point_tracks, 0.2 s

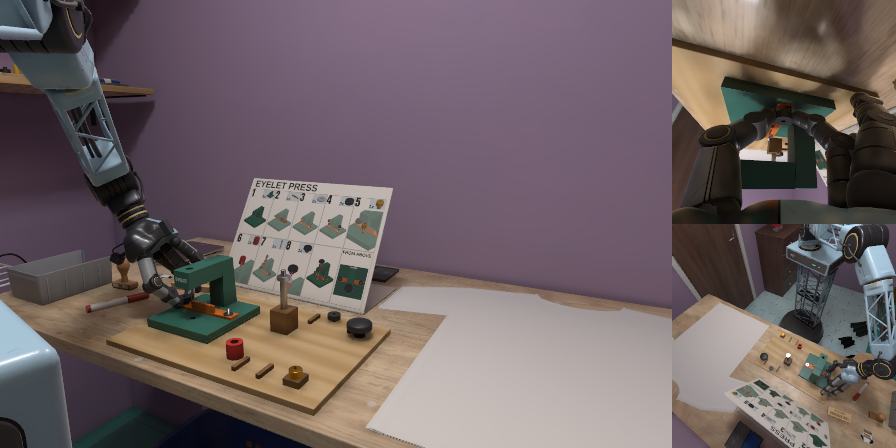R -330 150 965, 51 86 6, 24 -21 95, 19, tips 0 -23 175, 30 95 177, 0 20 177, -30 107 171. Base. Camera 405, 0 -98 -21
0: (150.5, 245.2, 0.958)
1: (175.1, 296.6, 0.946)
2: (185.6, 290.0, 0.984)
3: (0.000, -0.023, 0.175)
4: (0.030, 0.095, 0.177)
5: (0.000, 0.020, 0.177)
6: (-0.030, 0.107, 0.171)
base: (0.000, 0.000, 0.000)

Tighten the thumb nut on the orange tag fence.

0: (154.4, 244.1, 0.968)
1: (177.3, 295.1, 0.954)
2: (185.1, 291.4, 0.976)
3: (0.000, -0.001, 0.166)
4: (0.030, 0.095, 0.176)
5: (0.000, -0.017, 0.159)
6: (-0.030, 0.108, 0.170)
